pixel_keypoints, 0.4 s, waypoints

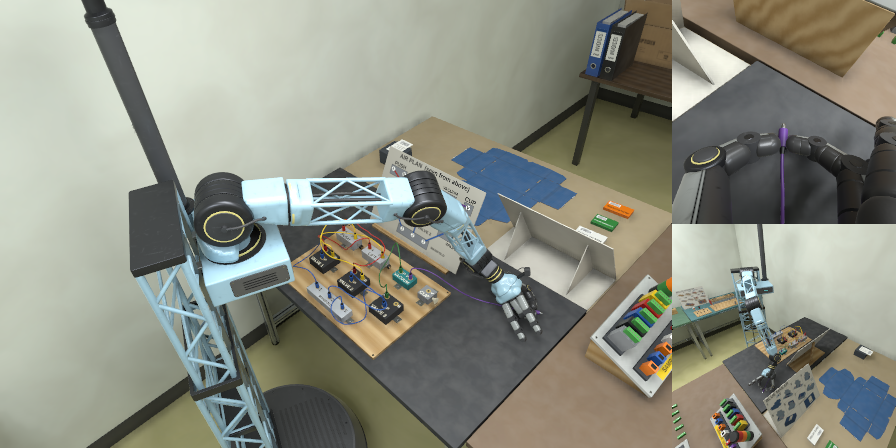R 671 294 1659, 74 66 10, -37 53 -76, 5, tips 0 -16 158, 30 119 162, 0 12 160, -30 120 161. Camera 1393, -11 -75 -66

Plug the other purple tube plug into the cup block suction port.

R672588493696621491697625496t500513492i500490507m500479487r500489507
